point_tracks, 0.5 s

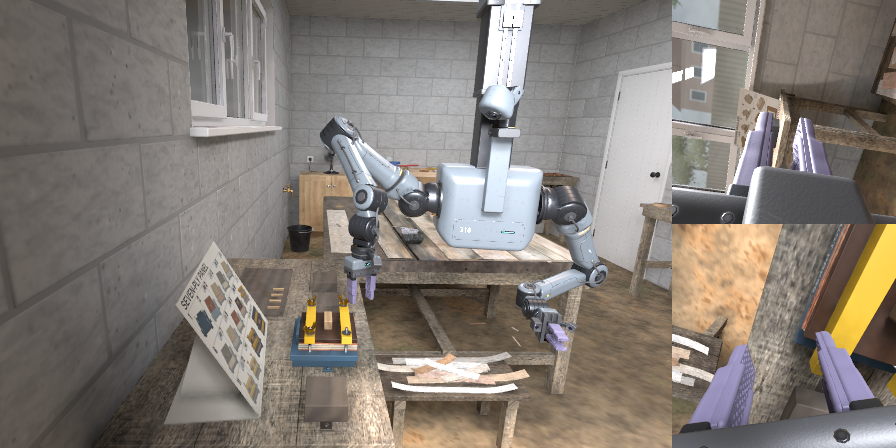R 72 210 1160, -3 97 24, -85 10 -51, 52. L 635 334 1129, -13 24 -96, -3 97 25, 20. Base. Camera 597, 3 -97 -24
0: (361.6, 256.2, 1.131)
1: (369.8, 293.0, 1.178)
2: (349.6, 297.9, 1.142)
10: (544.1, 321.0, 1.244)
11: (558.6, 347.6, 1.134)
12: (561.0, 335.0, 1.124)
base: (0.000, 0.000, 0.000)

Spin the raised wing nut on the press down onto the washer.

0: (345.6, 252.9, 1.156)
1: (354.3, 289.2, 1.203)
2: (333.9, 293.9, 1.166)
10: (543.8, 321.0, 1.244)
11: (558.2, 347.6, 1.134)
12: (560.6, 335.0, 1.124)
